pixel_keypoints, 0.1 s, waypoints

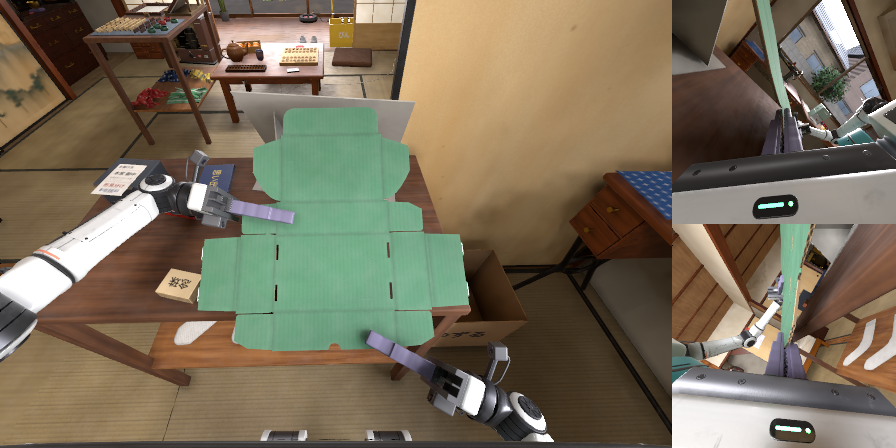R 66 205 471, -89 -44 14, 0 31 95, 3. L -95 -13 525, 98 18 -2, 0 -12 -99, 2. Base. Head 0 50. Camera 1276, 0 -64 -77

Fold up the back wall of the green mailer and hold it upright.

R603722463537666498536669484 L393473511451490522452490510 B500500500 E499500
